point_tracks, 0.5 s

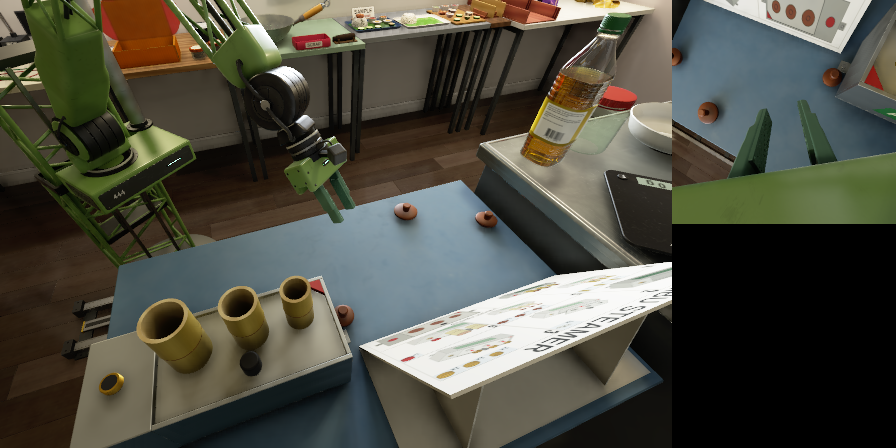R 18 -18 605, 47 79 40, -53 61 -59, 35. Base. Camera 1508, -1 -69 -72
0: (313.9, 160.9, 0.558)
1: (351.1, 205.9, 0.622)
2: (336.8, 222.4, 0.589)
base: (0.000, 0.000, 0.000)

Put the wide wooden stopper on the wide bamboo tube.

0: (331.9, 158.7, 0.599)
1: (364.8, 196.7, 0.673)
2: (357.0, 213.1, 0.638)
